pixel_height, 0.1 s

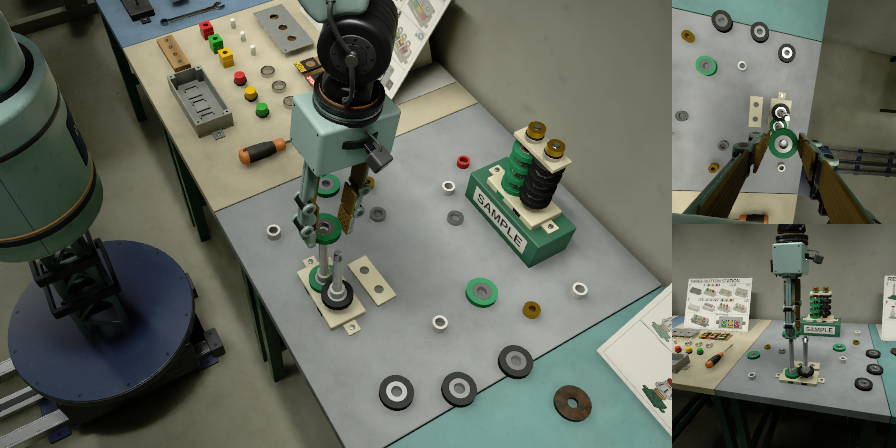R -10 778 573, -11 99 -6, -86 -13 -49, 54. Camera 970, 0 81 59, 100 0 0

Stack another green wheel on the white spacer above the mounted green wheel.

R327228179500500500492
